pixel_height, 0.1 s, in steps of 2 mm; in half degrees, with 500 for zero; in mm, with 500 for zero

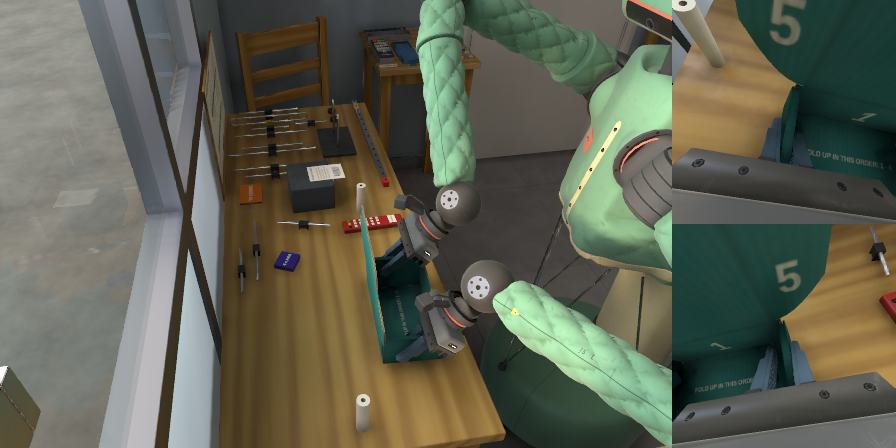R 88 772 793, -67 73 -8, -9 2 100, 19. L 109 795 588, -64 77 -6, -9 0 100, 10. Camera 1601, -1 64 77, 100 2 0

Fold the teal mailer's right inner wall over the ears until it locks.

R382264414503501499491 L401353400500501504498
